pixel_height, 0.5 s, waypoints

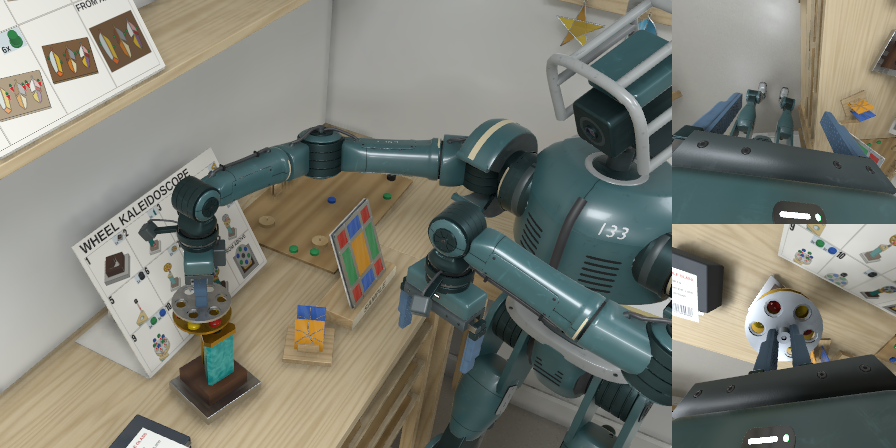R -183 923 1013, 0 100 0, -14 0 99, 17. L 198 807 809, 0 100 0, -69 0 72, 110. Base. Camera 1145, 4 60 80, 100 -6 0

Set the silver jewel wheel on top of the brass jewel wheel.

R200297215500500500483 L435339339 B500500500
